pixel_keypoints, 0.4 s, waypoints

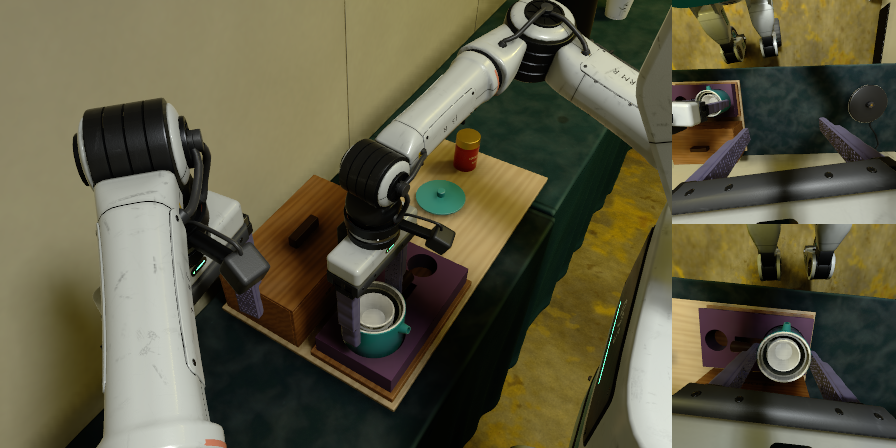R 51 121 863, 4 68 73, -61 60 -52, 89. L -120 129 596, 4 68 73, -47 66 -59, 128. Base. Camera 814, -4 -68 -73

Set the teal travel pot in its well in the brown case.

R536563520561600522510688515 L347583500 B500500500
